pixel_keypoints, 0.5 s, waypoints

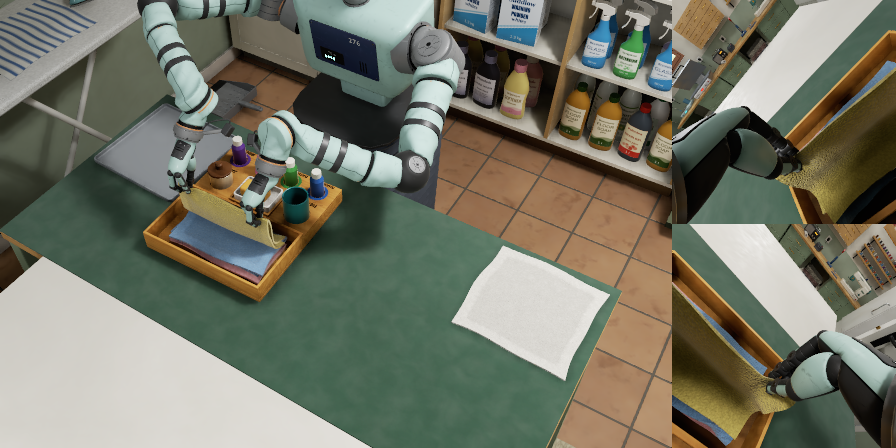R -333 -81 1701, 2 67 74, -52 64 -56, 0, tips 13 31 106, 19 42 106, 4 42 105. L -171 -11 1633, 2 67 74, 52 -64 56, 1, tips 13 -29 106, 18 -42 105, 5 -43 105. Base. Camera 1333, -2 -67 -74

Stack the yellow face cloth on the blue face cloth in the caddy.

R334417506348470506342479506t503530486i496482491m500492495 L407465507416520505411526507t503471487i498518492m499507496 B500500500
